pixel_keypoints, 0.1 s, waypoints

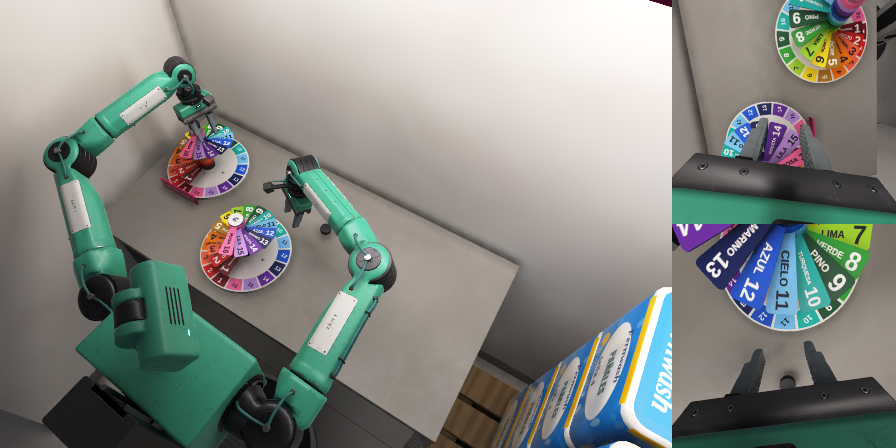R -135 -23 1465, -22 61 76, -44 -76 48, 52. L -394 -276 1459, 17 68 71, -75 56 -36, 41. Base. Camera 1371, -1 -54 -84

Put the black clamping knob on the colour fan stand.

R470455524476502528463479525 L356314500 B500499500
